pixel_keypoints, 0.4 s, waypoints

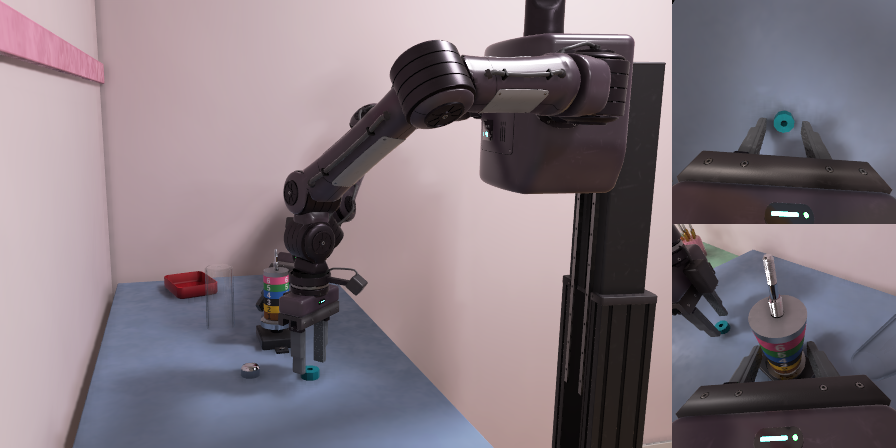R -113 160 1234, -42 69 -59, -86 -10 50, 64. L -44 228 1076, -1 98 19, -54 15 -83, 50. Base. Camera 452, 1 -98 -18

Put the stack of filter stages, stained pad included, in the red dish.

R469555500447624511435620489 L473580497459692499486675495 B500500500
